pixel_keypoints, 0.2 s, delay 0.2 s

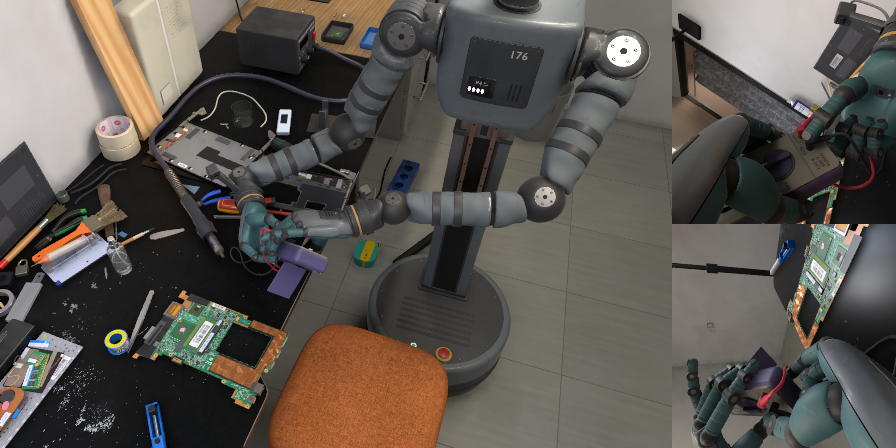R -111 39 1048, 73 22 -64, -39 91 -12, 23, tips 16 22 124, 14 74 125, 6 45 63, -10 43 56, -22 41 51. L -96 61 1012, -60 76 25, 77 47 42, 56, tips 20 -9 126, 24 -87 128, 3 -73 130, -13 -74 121, -38 -123 85. Camera 907, 1 -67 -74

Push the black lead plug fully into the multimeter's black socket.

R408496500447516497440536502t503537487i507462486m500500500r500500500l501499501 L486474499461558496434537502t501476498i499511501m501509498r500500500l500500500
